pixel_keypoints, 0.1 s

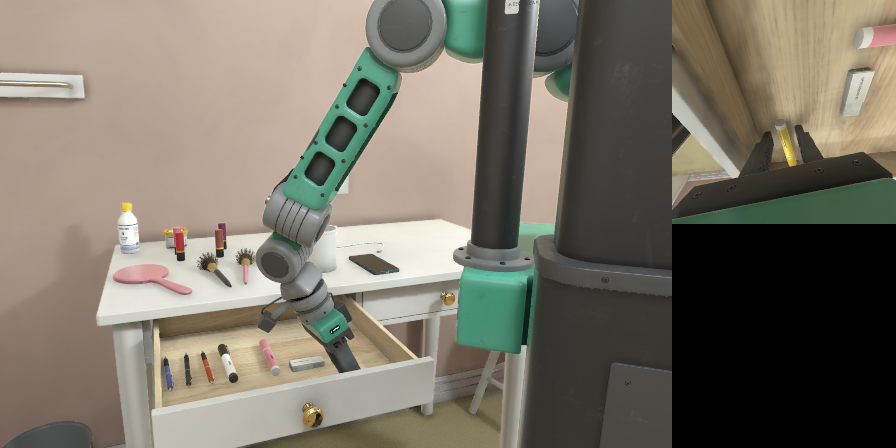R 28 268 840, 42 85 32, -43 -13 89, 38. Camera 1120, 1 -98 -21

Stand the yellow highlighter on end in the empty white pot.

R487648501523738501508718501
